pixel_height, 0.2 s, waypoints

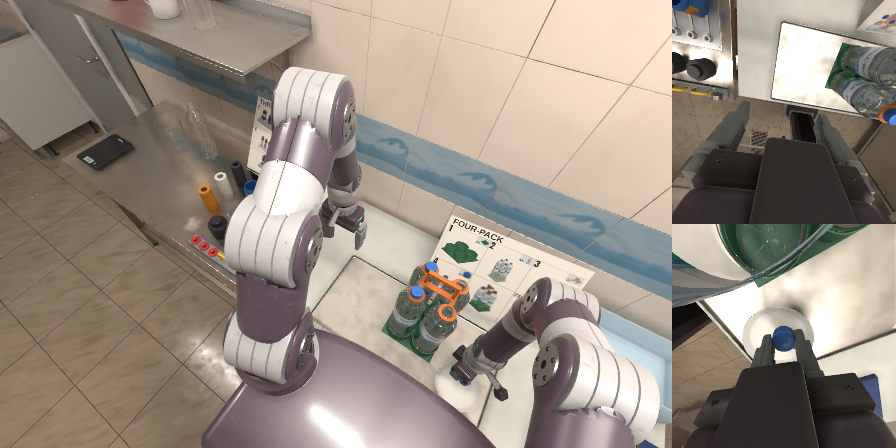R 361 984 184, 0 100 1, 77 0 63, 31. L 17 684 462, 1 100 1, 83 0 -56, 94. Base. Camera 1061, 0 81 59, 100 0 0

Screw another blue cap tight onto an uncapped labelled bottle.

R466366136499480500469 L341234377500500500501 B500500500
